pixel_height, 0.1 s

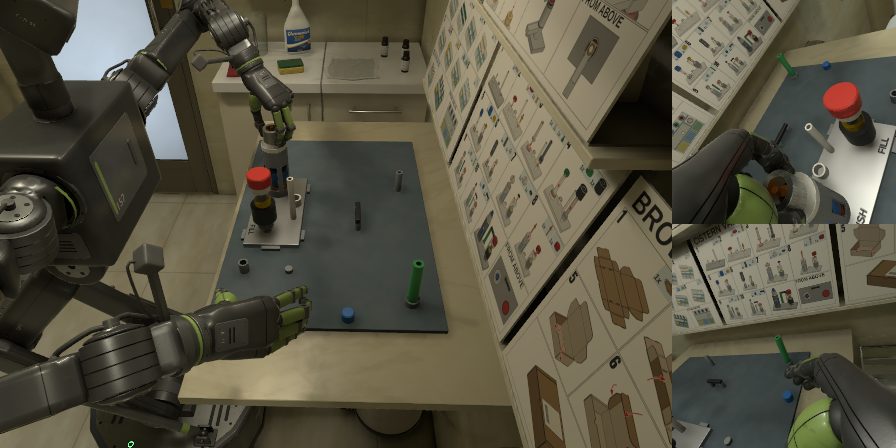R -109 493 398, 1 57 82, 100 1 -2, 96, tips 15 -12 123, 21 106 124, 4 106 125, -13 107 122, -28 104 102. L -142 496 845, 0 100 1, -80 -1 59, 34, tips 16 -21 124, 24 -69 125, 6 -71 125, -10 -40 58, -21 -40 53. Base. Camera 674, 0 67 74, 100 0 0

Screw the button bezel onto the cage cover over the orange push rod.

R261294180t500500500 L272134178499546499485t498494499i500503500m500503499r500498499l500499499 B500500500
